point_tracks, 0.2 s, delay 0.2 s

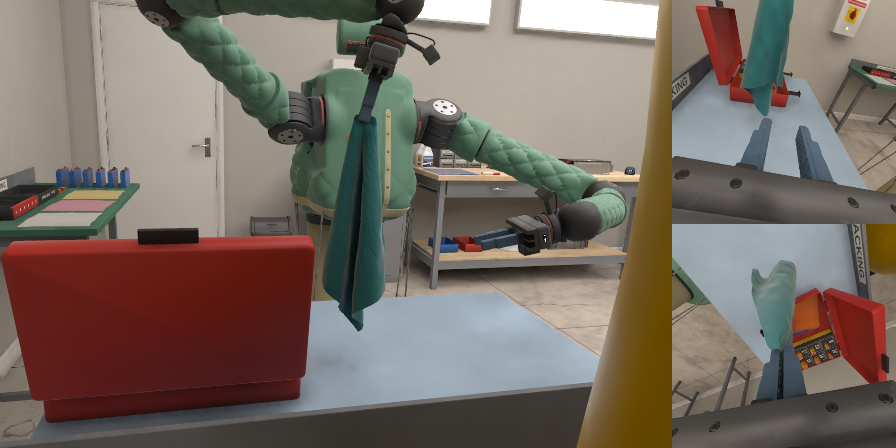R 53 -201 925, -28 94 21, 0 22 -97, 3. L 312 39 1061, -98 21 -2, -7 -23 97, 30. Base. Camera 504, 4 -97 -22
0: (383.5, 48.3, 0.900)
1: (363.5, 114.0, 0.936)
2: (364.2, 114.2, 0.914)
10: (537.6, 229.3, 1.064)
11: (478.4, 238.2, 1.086)
12: (486.8, 244.4, 1.037)
base: (0.000, 0.000, 0.000)

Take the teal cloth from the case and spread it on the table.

0: (383.4, 48.3, 0.900)
1: (363.5, 114.0, 0.935)
2: (364.1, 114.1, 0.915)
10: (537.5, 229.3, 1.064)
11: (478.4, 238.2, 1.086)
12: (486.8, 244.4, 1.037)
